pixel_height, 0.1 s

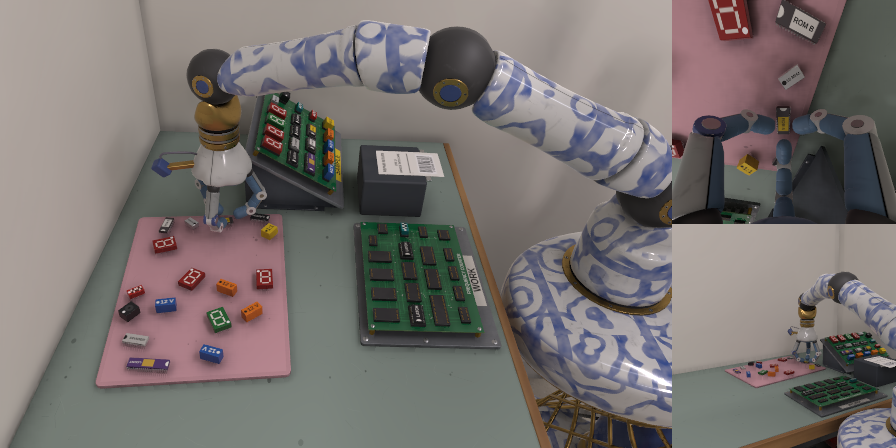R -151 577 712, 0 100 0, 21 0 98, 23, tips 0 -19 133, 17 9 132, -17 10 132. Base. Camera 594, 4 63 78, 100 -6 0

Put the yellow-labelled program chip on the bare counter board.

R226220011500500500501t500500500i500500500m499500500 B500500500
